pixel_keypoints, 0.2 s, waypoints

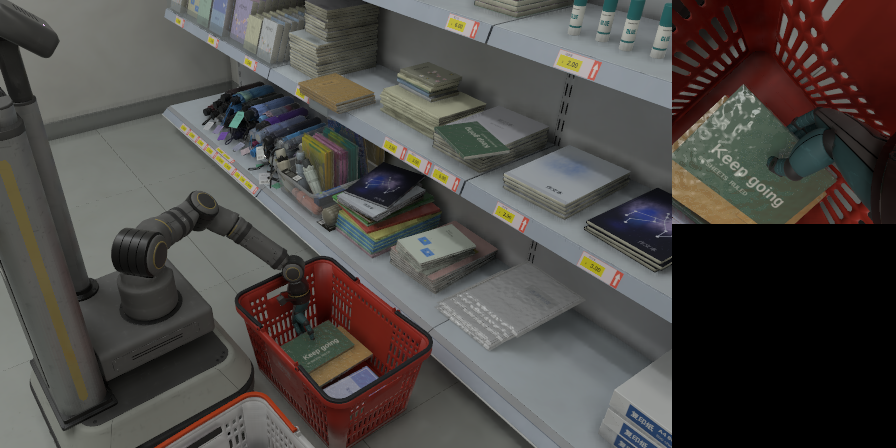R -76 333 1794, 50 85 -19, -37 40 84, 21, tips 13 25 103, 18 58 104, 3 59 105. Base. Camera 1378, 0 -83 -56

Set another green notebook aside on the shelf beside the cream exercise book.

R452611499475661499471666494t500499502i500503500m500495501 B500500500
